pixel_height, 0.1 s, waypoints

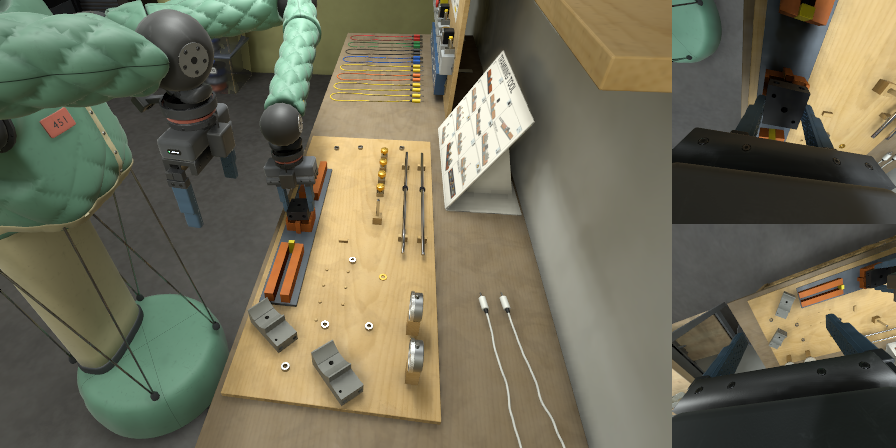R -194 382 498, 0 100 0, 24 0 97, 110. L -106 637 774, 9 99 -7, 99 -10 -14, 50. Base. Camera 720, -2 67 74, 100 3 0

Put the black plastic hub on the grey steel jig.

R212192337 L298204081501500501487 B500500500
